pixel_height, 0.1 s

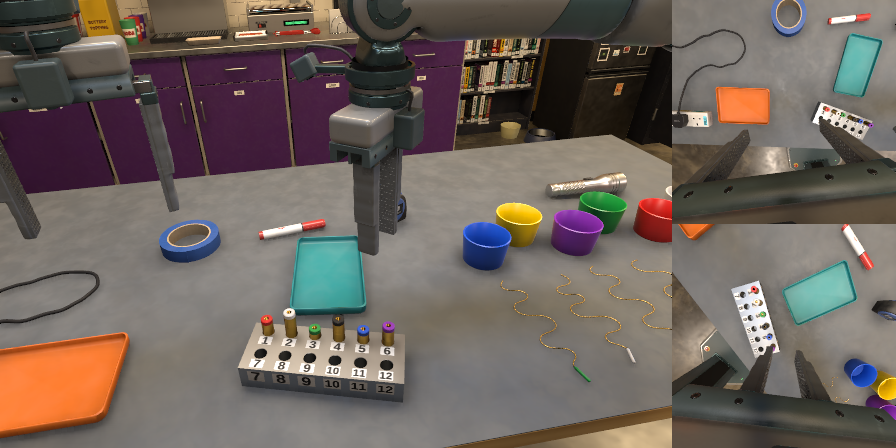R 41 299 449, 1 100 0, 53 0 85, 40. L -256 225 399, 0 100 0, 94 0 34, 128. Camera 481, -2 53 85, 100 4 0

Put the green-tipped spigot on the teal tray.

R338259156500478501500 L102209257500500500500
